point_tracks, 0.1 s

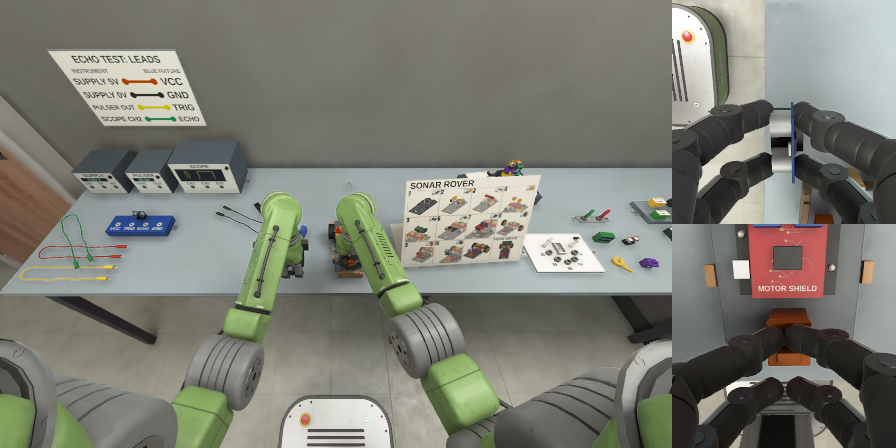R 45 119 824, -1 60 80, 100 0 1, 0, tips 18 -7 146, 18 8 146, -18 9 147, -18 -8 147. L -120 129 766, 0 62 78, -2 -78 62, 8, tips 18 10 147, 18 -14 147, -18 -12 147, -18 13 146. Base. Head 0 52. Camera 1605, 0 -62 -78
0: (351.7, 240.0, 0.728)
1: (346.1, 261.0, 0.824)
2: (352.4, 261.0, 0.824)
3: (0.018, -0.007, 0.146)
4: (0.018, 0.008, 0.146)
5: (-0.018, 0.009, 0.147)
6: (-0.018, -0.008, 0.147)
10: (288.3, 244.1, 0.672)
11: (294.3, 262.9, 0.775)
12: (293.5, 271.4, 0.757)
13: (0.018, 0.010, 0.147)
14: (0.018, -0.014, 0.147)
15: (-0.018, -0.012, 0.147)
16: (-0.018, 0.013, 0.146)
base: (0.000, 0.000, 0.000)
head: (0.000, 0.902)

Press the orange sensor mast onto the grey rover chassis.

0: (352.3, 244.6, 0.742)
1: (347.1, 265.7, 0.836)
2: (353.4, 265.7, 0.836)
3: (0.019, -0.007, 0.147)
4: (0.018, 0.008, 0.148)
5: (-0.018, 0.008, 0.147)
6: (-0.018, -0.009, 0.146)
10: (288.4, 243.7, 0.673)
11: (294.3, 263.8, 0.773)
12: (293.7, 269.9, 0.761)
13: (0.018, -0.003, 0.140)
14: (0.018, 0.006, 0.138)
15: (-0.018, 0.004, 0.140)
16: (-0.018, -0.002, 0.140)
